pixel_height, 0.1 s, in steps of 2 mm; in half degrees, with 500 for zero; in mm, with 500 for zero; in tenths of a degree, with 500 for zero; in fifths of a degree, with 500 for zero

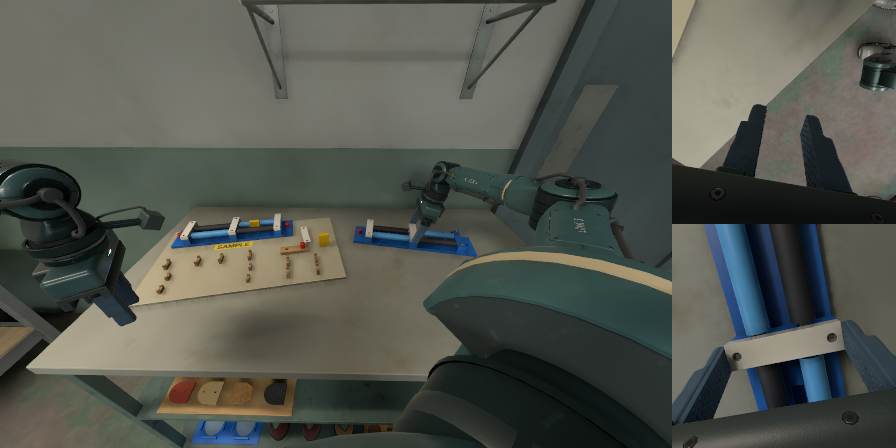R 262 440 604, -22 97 4, 19 0 98, 89. L -339 316 223, -1 100 -1, 51 0 -86, 30. Base. Head -40 34. Camera 1287, 0 57 83, 100 0 0

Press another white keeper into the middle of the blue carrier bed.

R414229424500500500511 L125307485 E500500
